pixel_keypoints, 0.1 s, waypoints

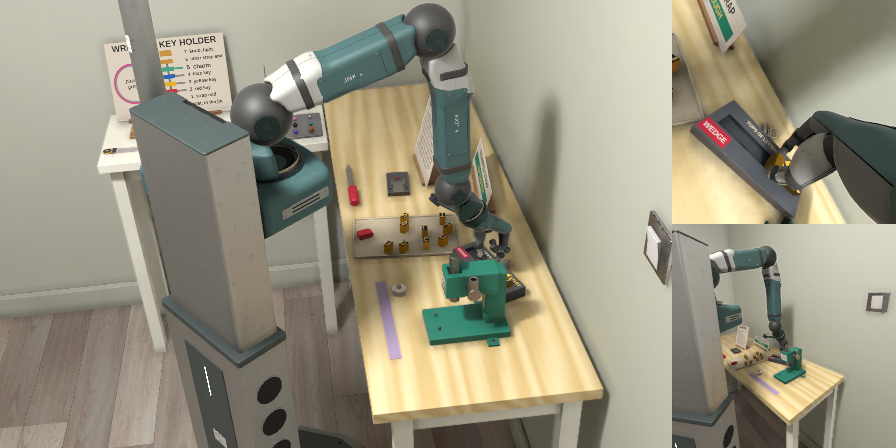R 346 81 1967, 4 89 45, 91 -21 35, 8, tips 16 30 125, 16 63 125, 7 44 68. Base. Camera 1275, -7 -82 -57

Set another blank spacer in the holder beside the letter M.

R656482500651556500657552499t500504498i500496499m500500500 B499500500
